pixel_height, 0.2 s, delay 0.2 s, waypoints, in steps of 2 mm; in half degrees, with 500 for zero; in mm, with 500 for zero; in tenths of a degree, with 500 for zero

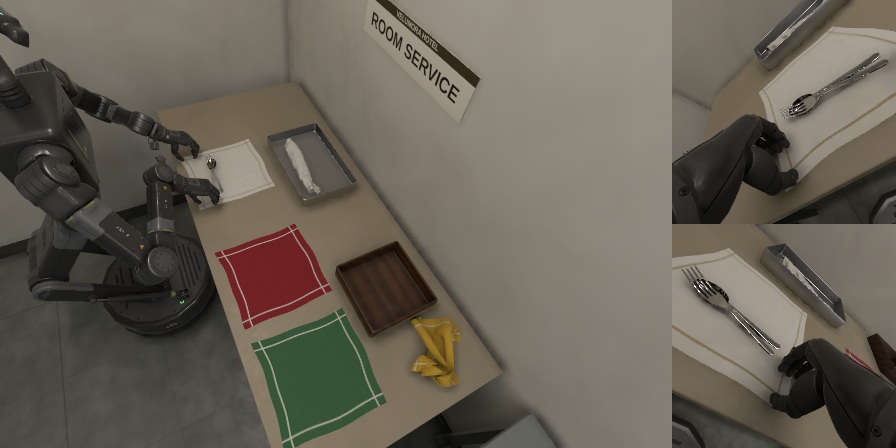R -414 1056 808, 2 100 1, 89 -2 45, 34, tips 15 22 125, 21 71 126, 4 71 125, -13 72 122, -28 74 109. L -530 1056 1025, 3 100 2, -89 3 -45, 34, tips 15 -22 124, 21 -71 125, 4 -71 125, -13 -72 122, -28 -74 110. Base. Camera 1875, 7 82 56, 100 -8 0

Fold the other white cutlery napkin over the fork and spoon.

R205199408500500500501t500500500i500500500m500500500r500501500l500501500 L187156408499500501501t500500500i500499500m500500500r500500500l500500500 B500500500
